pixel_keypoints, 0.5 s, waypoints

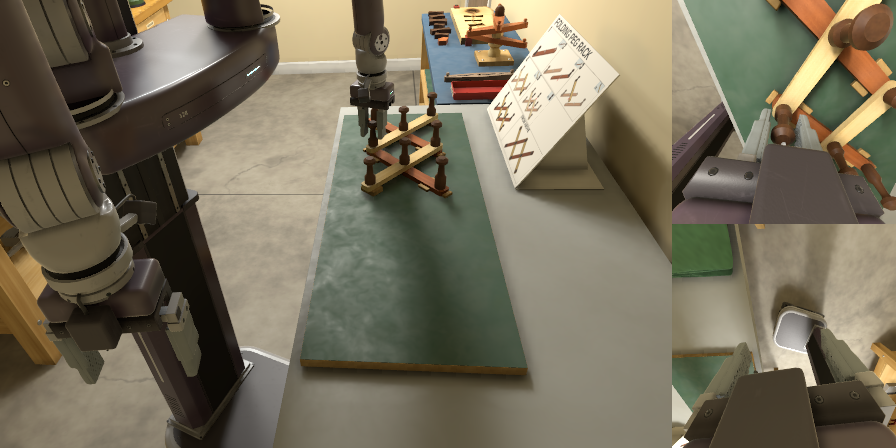R -203 144 497, 7 79 61, -100 8 1, 94. L 92 -229 1178, 7 79 61, 90 22 -37, 35. Base. Camera 633, -7 -79 -61

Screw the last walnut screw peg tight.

R264582500360698500252711500 L535291500544355520528367480 B500500500
